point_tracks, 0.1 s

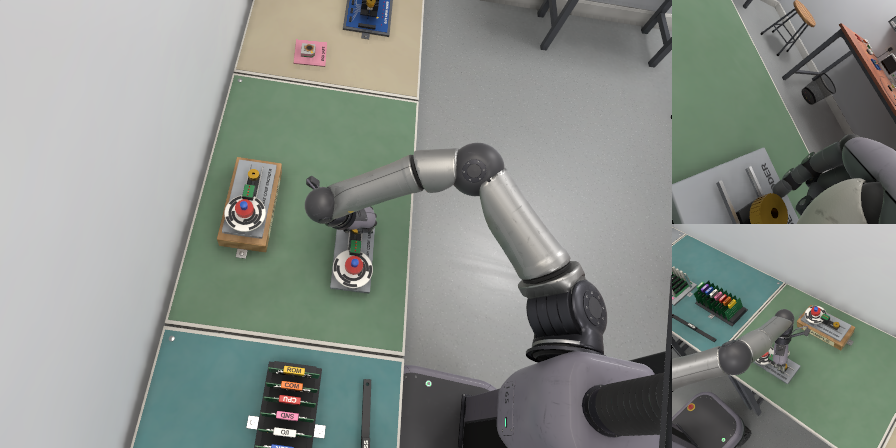R 48 8 1115, -9 42 90, 96 -19 19, 20, tips 13 17 104, 13 62 106, 5 37 62, -9 34 55. Base. Camera 1894, 9 -42 -90
0: (363.3, 202.5, 1.007)
1: (347.7, 228.0, 1.111)
2: (364.0, 224.6, 1.119)
3: (0.013, 0.017, 0.104)
4: (0.013, 0.062, 0.106)
5: (0.005, 0.037, 0.062)
6: (-0.009, 0.034, 0.055)
base: (0.000, 0.000, 0.000)

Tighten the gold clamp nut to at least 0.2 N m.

0: (363.2, 202.2, 1.006)
1: (350.8, 232.1, 1.107)
2: (360.9, 220.2, 1.122)
